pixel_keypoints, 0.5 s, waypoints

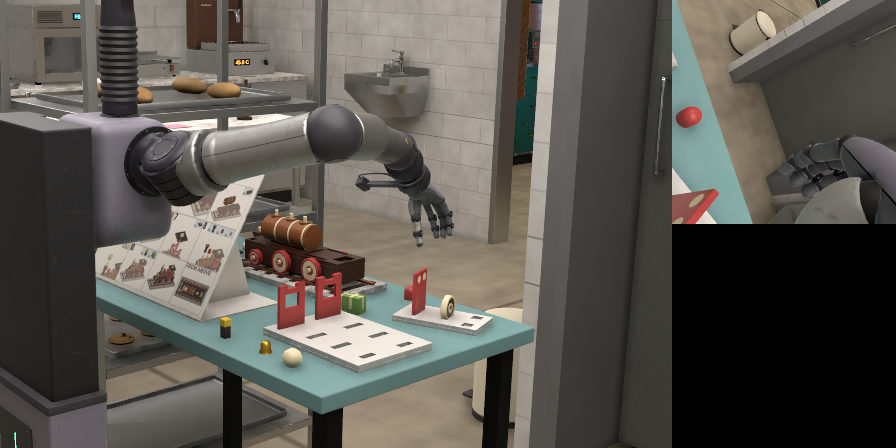R 177 24 1958, 16 98 11, 51 -18 84, 70, tips 13 -2 105, 18 81 105, 3 81 105, -11 81 102. Base. Camera 615, 2 -97 -22

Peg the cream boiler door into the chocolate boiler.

R595491494601591491618575492t500500500i500500500m500500500r500500500 B500500500
